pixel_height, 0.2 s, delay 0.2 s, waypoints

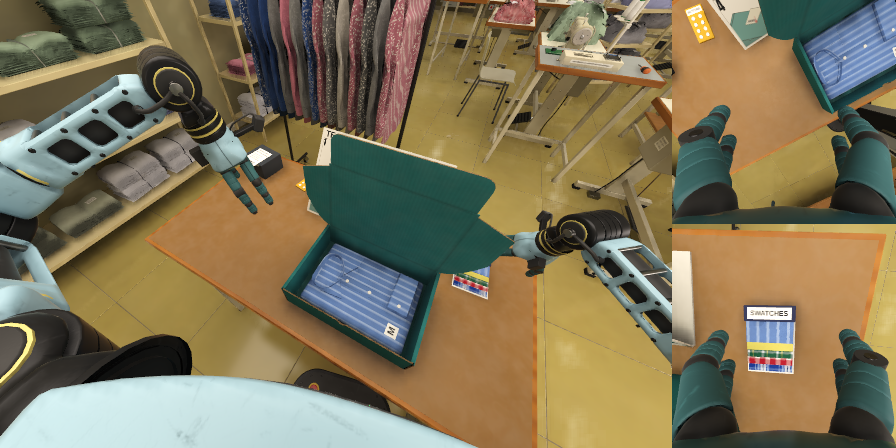R 461 534 304, 2 96 29, 91 10 -39, 112, tips 19 -66 131, 19 66 131, -19 66 131, -19 -66 131. L -188 335 372, 19 98 11, 51 0 -86, 112, tips 19 64 131, 19 -64 131, -19 -64 131, -19 64 131. Base. Head 14 52. Camera 645, 0 79 62, 100 0 0

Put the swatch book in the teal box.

R484257062t500500500i500500500m500500500r500500500 L250184310500499500500t500500500i500500500m500500500r500500500 B500500500 E501498
